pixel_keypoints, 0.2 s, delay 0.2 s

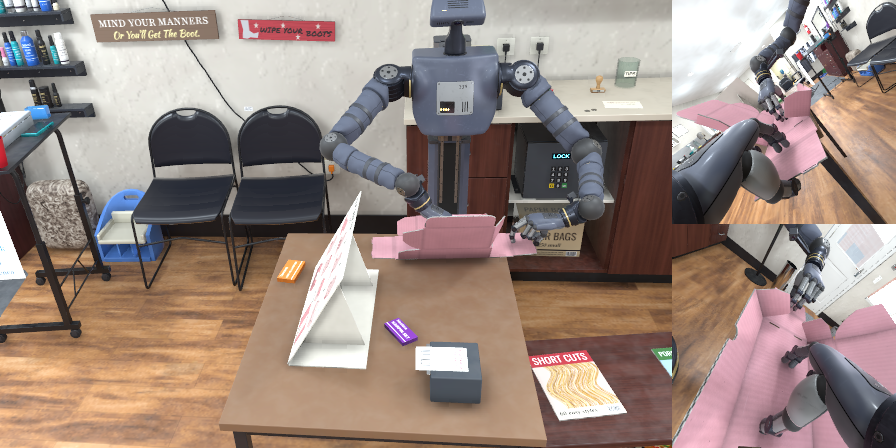R 333 54 1907, 7 88 48, 95 9 -31, 87, tips 17 -6 124, 24 97 125, 6 96 125, -10 40 66, -21 39 59. L 576 55 1880, -41 77 48, 91 39 15, 48, tips 15 -15 125, 23 -78 125, 6 -78 125, -10 -40 66, -21 -39 60. Base. Camera 1828, -6 -87 -49

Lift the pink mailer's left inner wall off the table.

R604480504585526505622533504t500501500i500500500m499503501r499500500l500500500 L704470493691521493675511494t500498500i500500500m500500500r500500500l500500500 B500500500
